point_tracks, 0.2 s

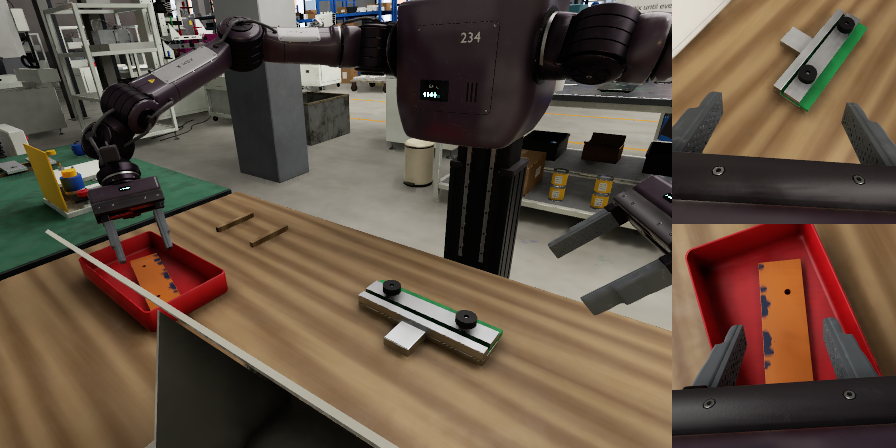R -328 44 686, 40 90 -17, -83 28 -48, 64. L 266 51 438, -72 56 41, 17 -43 88, 100. Base. Camera 1240, -5 -90 -43
0: (122.5, 186.4, 0.706)
1: (169.1, 241.1, 0.706)
2: (117.2, 256.2, 0.666)
10: (696.8, 207.0, 0.389)
11: (559.3, 243.5, 0.491)
12: (599.8, 303.1, 0.385)
base: (0.000, 0.000, 0.000)

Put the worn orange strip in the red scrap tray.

0: (117.9, 167.3, 0.725)
1: (170.6, 218.5, 0.723)
2: (96.2, 236.1, 0.673)
10: (696.9, 206.9, 0.389)
11: (559.4, 243.4, 0.491)
12: (599.9, 303.0, 0.385)
